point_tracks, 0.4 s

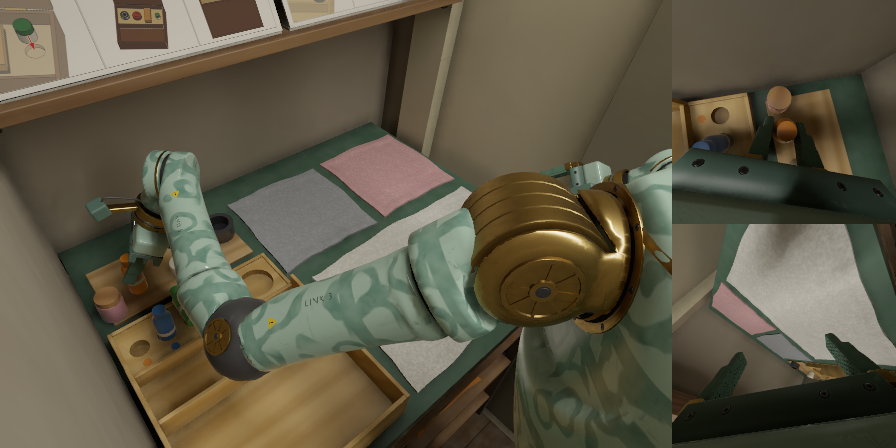R 370 -22 807, -61 20 76, 3 97 -24, 110. L -352 77 759, -52 70 48, -28 -68 68, 29. Base. Camera 1495, 4 -72 -69
0: (609.4, 194.2, 0.716)
1: (533.2, 177.1, 0.823)
2: (542.8, 245.8, 0.792)
10: (152.6, 218.3, 0.702)
11: (130.5, 257.7, 0.776)
12: (129.5, 278.7, 0.743)
base: (0.000, 0.000, 0.000)

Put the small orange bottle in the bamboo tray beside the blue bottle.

0: (609.3, 194.3, 0.716)
1: (533.2, 177.1, 0.823)
2: (542.7, 245.9, 0.792)
10: (140.5, 250.9, 0.660)
11: (115.1, 304.5, 0.712)
12: (124.5, 320.9, 0.691)
base: (0.000, 0.000, 0.001)
